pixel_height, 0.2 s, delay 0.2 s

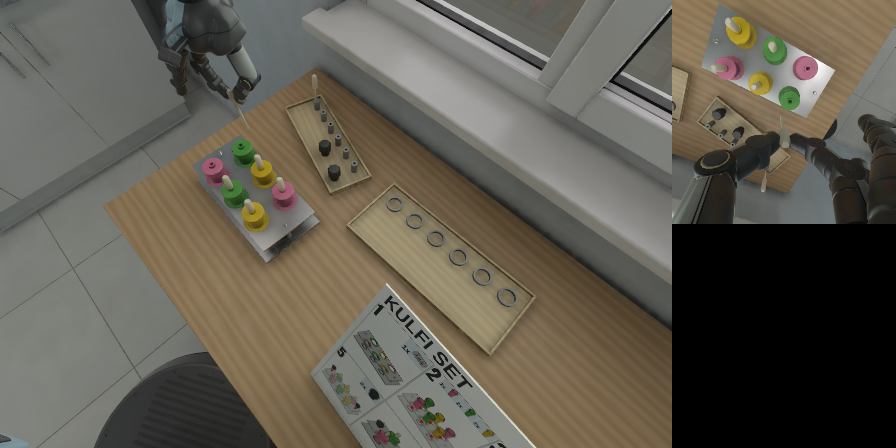R -201 448 498, 1 100 1, -91 0 42, 7, tips 0 -15 175, 30 96 176, 0 15 178, -30 98 175. Base. Camera 689, -2 90 44, 100 2 0

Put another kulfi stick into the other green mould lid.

R222104218499500501493t500503499i500501499m500494498r500498501 B500500500
